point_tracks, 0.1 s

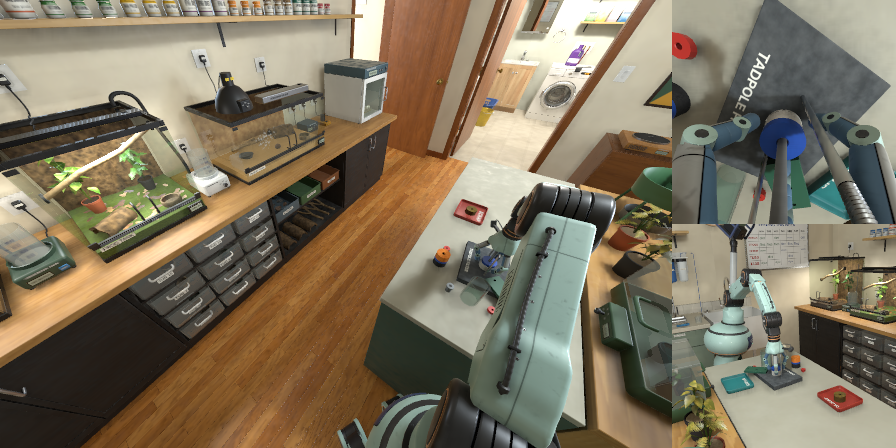R 580 143 846, -2 73 69, 85 38 -37, 62, tips 0 -39 146, 34 20 146, -34 19 146. Base. Camera 738, 0 -73 -69
0: (505.7, 239.5, 0.764)
1: (476.7, 256.3, 0.862)
2: (500.7, 265.8, 0.831)
3: (0.000, -0.039, 0.146)
4: (0.034, 0.020, 0.146)
5: (-0.034, 0.019, 0.146)
base: (0.000, 0.000, 0.000)

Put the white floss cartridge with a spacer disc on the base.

0: (507.3, 237.5, 0.757)
1: (477.8, 254.6, 0.855)
2: (502.1, 264.2, 0.824)
